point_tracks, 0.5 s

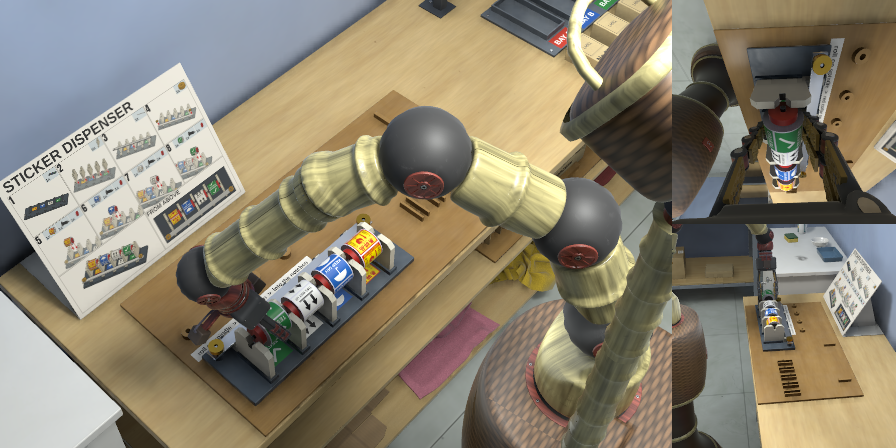R -116 167 1619, 27 34 90, -74 -53 42, 56. Base. Camera 1492, -1 -62 -79
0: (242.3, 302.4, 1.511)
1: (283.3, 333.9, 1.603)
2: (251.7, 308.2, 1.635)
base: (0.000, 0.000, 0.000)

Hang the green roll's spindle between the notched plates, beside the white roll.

0: (241.9, 308.7, 1.521)
1: (281.9, 336.6, 1.615)
2: (254.3, 314.2, 1.644)
